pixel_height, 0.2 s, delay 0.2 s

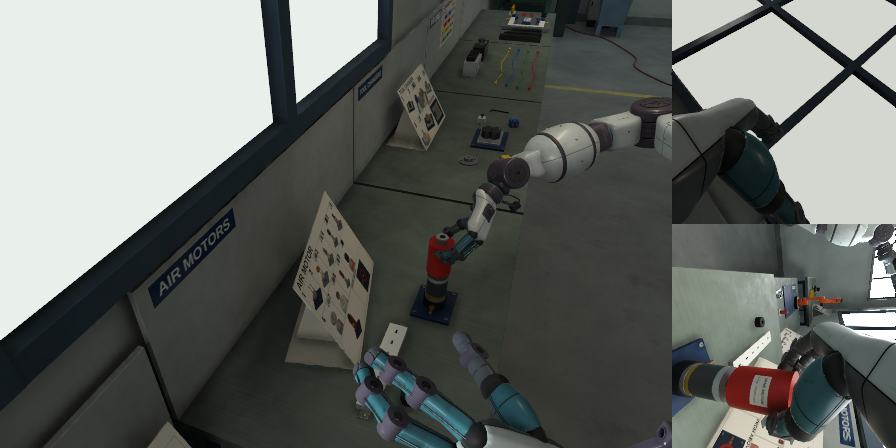R 265 784 1004, -75 65 10, -13 0 -99, 59, tips 22 18 153, 34 98 154, 9 97 154. L 83 402 330, -51 -17 84, 75 39 53, 119, tips 21 14 152, 30 -130 154, 6 -130 154. Base. Camera 1003, -1 58 82, 100 2 0

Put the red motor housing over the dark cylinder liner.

R442248210500500500485t501528495i499486498m499486497 L424355601 B500500500
